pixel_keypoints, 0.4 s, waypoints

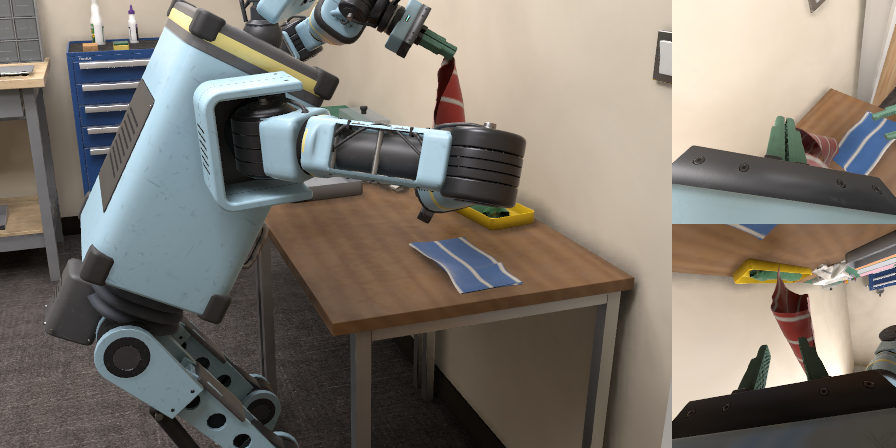R 221 -116 1484, 30 -16 94, -95 -10 28, 40. L 231 -352 1585, 87 48 4, -41 79 -45, 2. Base. Camera 1381, -1 -94 -34

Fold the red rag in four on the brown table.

R603416500 L558201506609248499612236503 B499500500
